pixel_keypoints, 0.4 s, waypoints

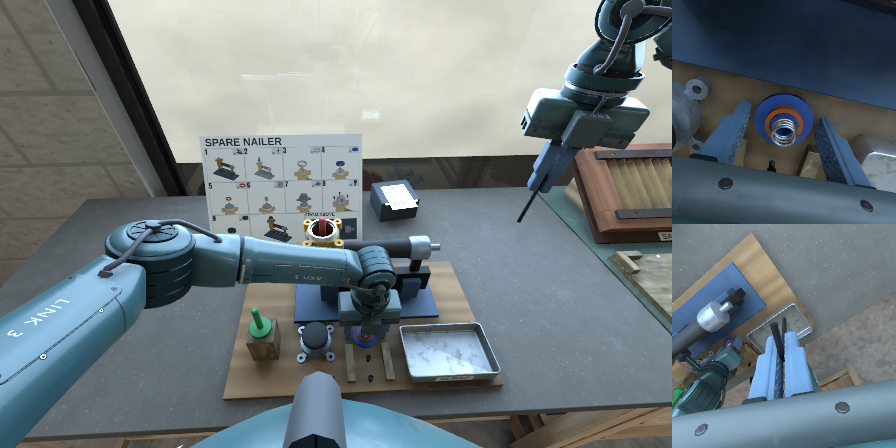R 304 -62 424, -1 74 67, 94 23 -25, 4. L 61 226 595, 1 74 68, 100 -4 3, 61. Base. Head -3 42. Camera 593, 0 -74 -67

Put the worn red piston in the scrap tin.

R751312500695434498709438501 L533602471550651475508654475 B500500500
